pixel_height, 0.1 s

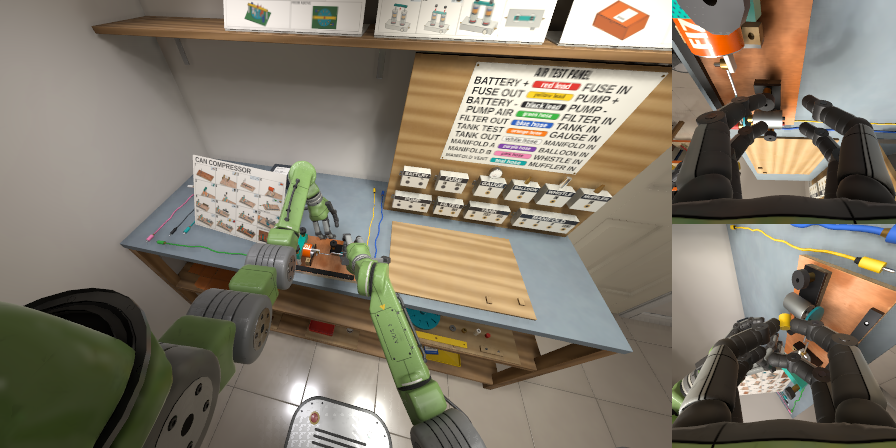R 47 632 461, -16 60 79, -1 80 -61, 8, tips 19 -10 146, 18 14 146, -18 -11 132, -18 -31 147. L -21 666 570, 33 94 -7, 20 0 98, 39, tips 18 27 146, 18 -28 147, -18 -27 147, -18 27 147. Base. Camera 773, 0 74 67, 100 0 0

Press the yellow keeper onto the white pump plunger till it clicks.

R335251133509474478492t500516492i500478489m500499500r500500500 L329229107500500500501t500501500i500500500m500500500r500501500
